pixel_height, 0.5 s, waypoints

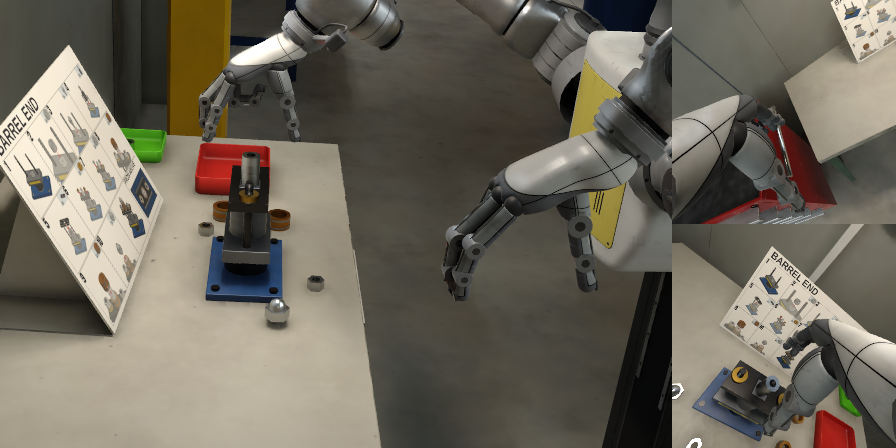R -78 524 1331, 0 100 0, -100 0 -6, 104, tips 9 -10 133, 25 112 135, 7 109 135, -11 43 71. L 203 431 796, 0 100 0, 99 0 13, 104, tips 9 10 133, 25 -112 135, 7 -113 135, -11 -113 131. Base. Camera 750, 4 44 90, 100 -8 0

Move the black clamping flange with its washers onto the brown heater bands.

R250143209500501500483t502511501i500490501m500492501r500500500 L520274319 B500500500
